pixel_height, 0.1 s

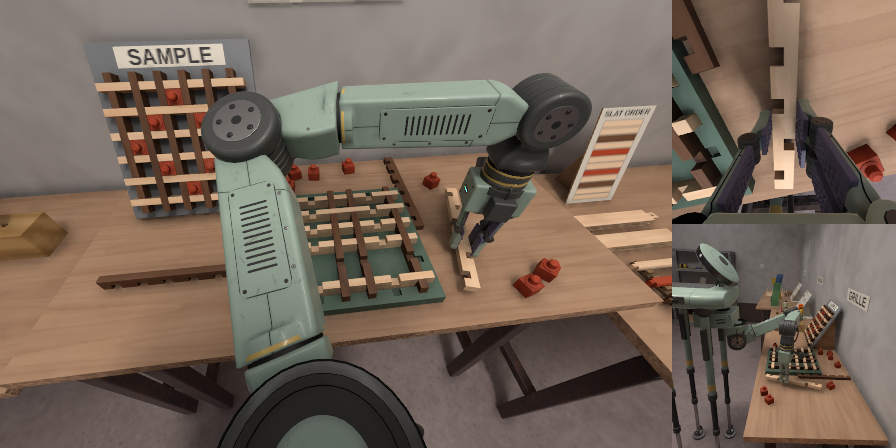R 248 377 309, 0 100 0, 98 0 -17, 23. Base. Head -7 47. Camera 415, 0 73 68, 100 0 0

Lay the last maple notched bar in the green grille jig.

R467245051500493500490 B500500500 E499500
